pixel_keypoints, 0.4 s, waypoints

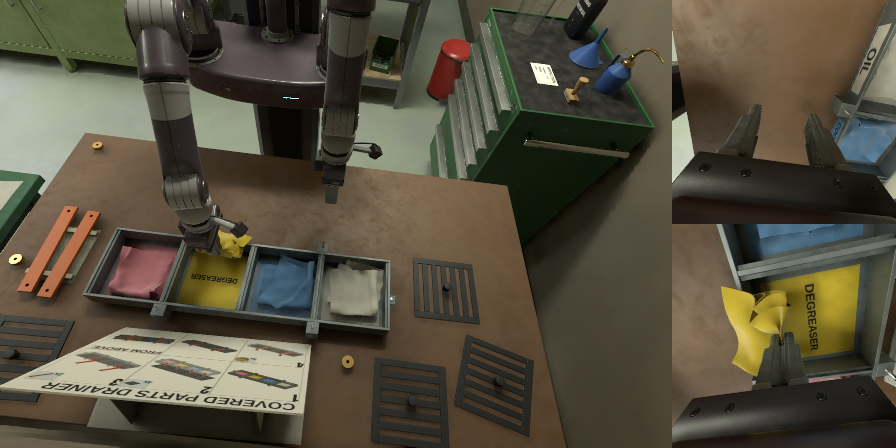R -289 58 802, -8 53 85, -8 84 -53, 4. L -9 -88 852, -8 53 85, -9 84 -53, 55. Base. Camera 812, 8 -53 -85

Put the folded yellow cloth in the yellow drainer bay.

R363520512378552507376562512 L499397500 B500500500
